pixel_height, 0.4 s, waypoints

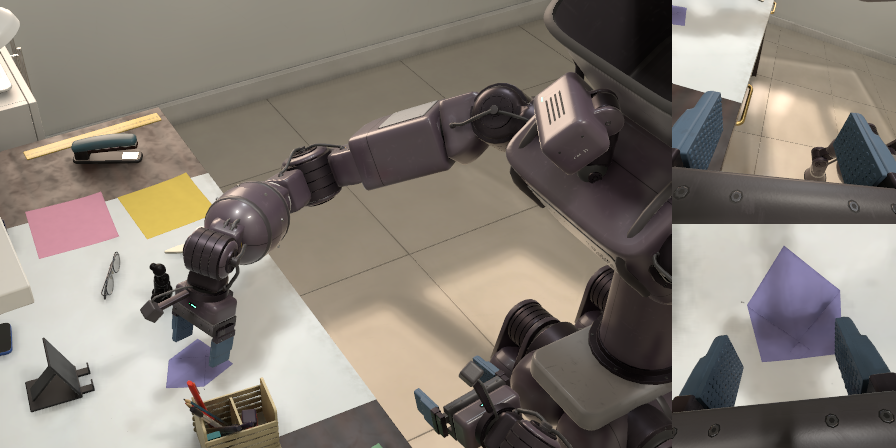R -230 1146 1070, -16 96 -21, -76 2 65, 78. L 163 1063 907, -48 22 85, 86 -11 51, 94. Camera 1198, 0 64 77, 100 1 0

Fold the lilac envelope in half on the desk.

R199352023522501481500 L451385135
